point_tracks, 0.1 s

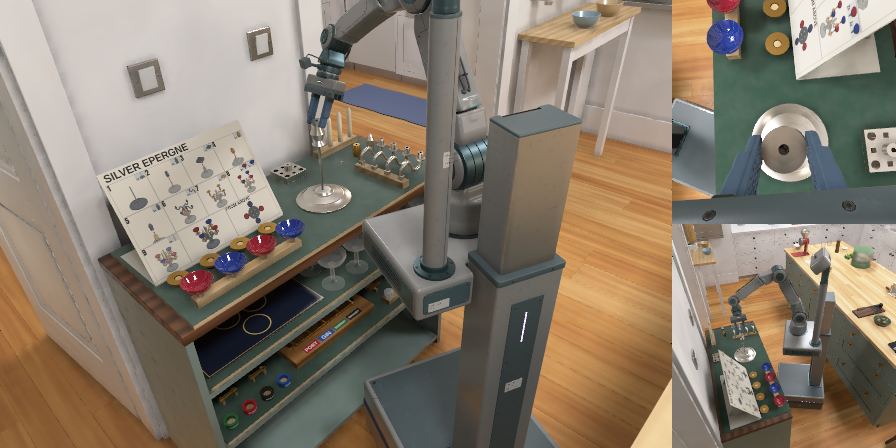R -54 -286 1468, -25 94 24, -70 -35 62, 37. Base. Camera 839, -7 -83 -55
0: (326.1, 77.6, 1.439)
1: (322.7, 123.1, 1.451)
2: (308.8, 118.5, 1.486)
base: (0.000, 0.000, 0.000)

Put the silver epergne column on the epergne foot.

0: (327.0, 89.1, 1.458)
1: (322.4, 133.6, 1.472)
2: (311.0, 129.6, 1.501)
